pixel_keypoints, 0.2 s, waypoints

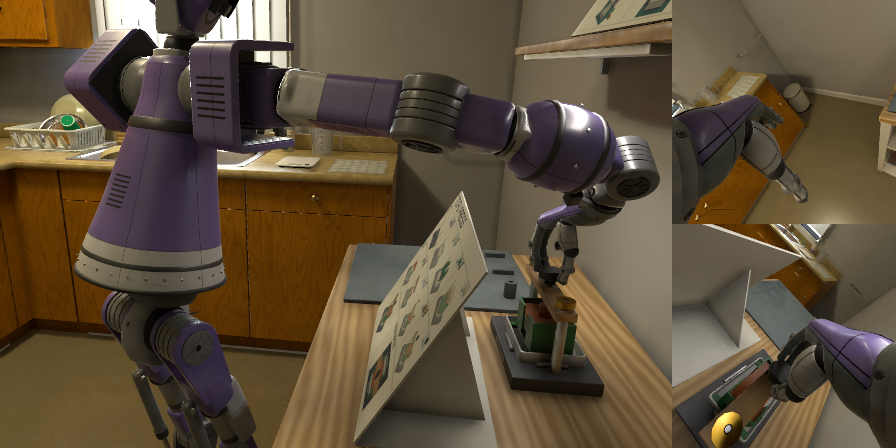R 364 77 896, -1 95 31, -25 -30 92, 38, tips 15 20 125, 24 73 125, 6 73 126, -10 40 66. L -187 -219 1524, -1 96 29, -62 22 -75, 96, tips 15 12 123, 21 -106 124, 4 -106 125, -13 -107 122. Base. Camera 1356, 2 -96 -29

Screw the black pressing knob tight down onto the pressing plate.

R724466501724577503704559498t500499500i500500500m500500500r500500500 L433321500 B500500500
